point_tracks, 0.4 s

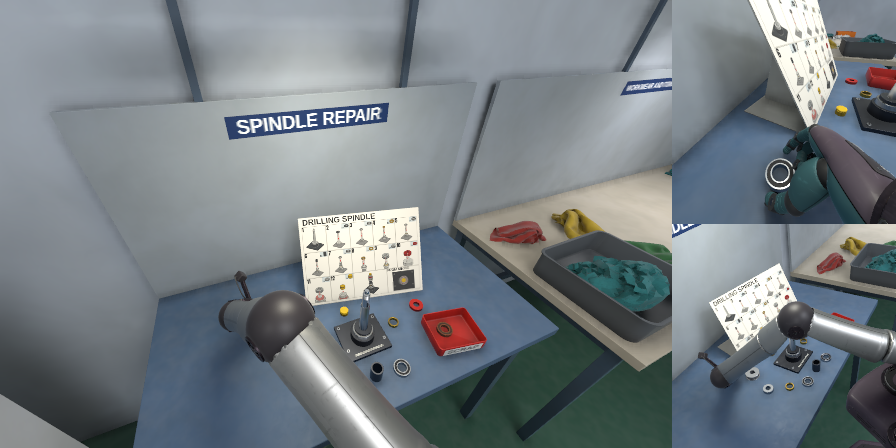R -198 268 905, -21 35 91, 93 -20 29, 40, tips 15 9 125, 15 84 126, 6 43 74, -10 41 66, -22 39 59. Base. Camera 765, 0 -81 -58
0: (276.9, 298.9, 0.795)
1: (267.5, 304.9, 0.896)
2: (285.2, 299.8, 0.913)
3: (0.015, 0.009, 0.125)
4: (0.015, 0.084, 0.126)
5: (0.006, 0.043, 0.074)
6: (-0.010, 0.041, 0.066)
7: (-0.022, 0.039, 0.059)
base: (0.000, 0.000, 0.000)

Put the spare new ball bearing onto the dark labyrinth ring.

0: (277.3, 300.3, 0.799)
1: (269.2, 305.8, 0.901)
2: (284.3, 301.4, 0.916)
3: (0.015, 0.015, 0.125)
4: (0.015, 0.078, 0.126)
5: (0.006, 0.044, 0.074)
6: (-0.010, 0.041, 0.065)
7: (-0.021, 0.039, 0.059)
